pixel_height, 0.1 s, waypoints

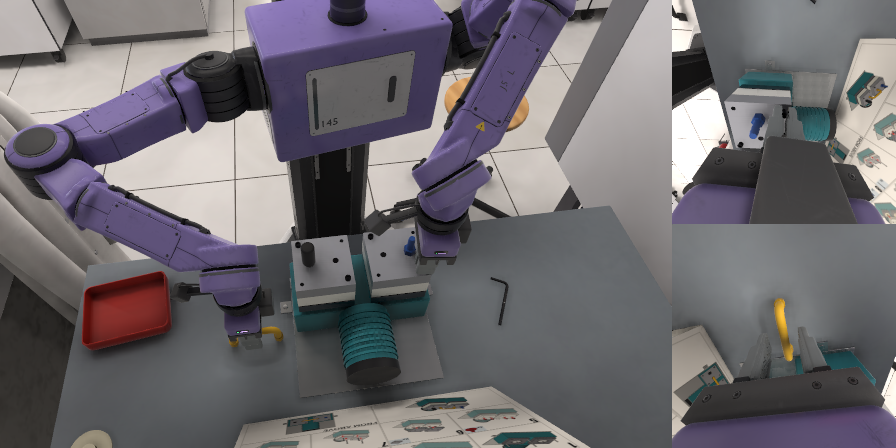R -148 748 313, 0 100 0, -13 0 99, 39. L 137 632 376, 0 100 0, 0 0 -100, 8. Base. Camera 807, -1 81 58, 100 1 0

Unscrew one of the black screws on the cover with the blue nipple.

R252329060500501499500 L424262174500499500492 B500500500
